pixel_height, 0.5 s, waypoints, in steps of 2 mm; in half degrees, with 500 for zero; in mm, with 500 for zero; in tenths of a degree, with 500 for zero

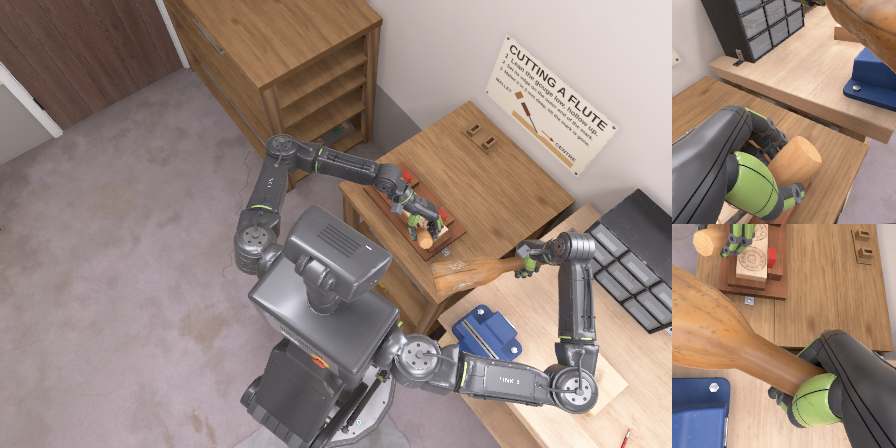R 448 1208 408, -9 91 -41, -13 40 91, 0, tips 14 48 120, 21 44 123, 5 43 121, -13 47 122, -27 47 108. L 224 1299 554, 4 90 -44, -100 5 0, 32, tips 16 -23 124, 21 -71 125, 4 -69 125, -12 -64 121, -28 -67 109. Base. Camera 2278, -2 91 42, 100 2 0

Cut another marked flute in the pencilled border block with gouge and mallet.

R519273536500500503500t511535477i496469479m501493496l500499500 L424235490500500500485t502464487i500521493m501510496r501503499l500499500 B500500500
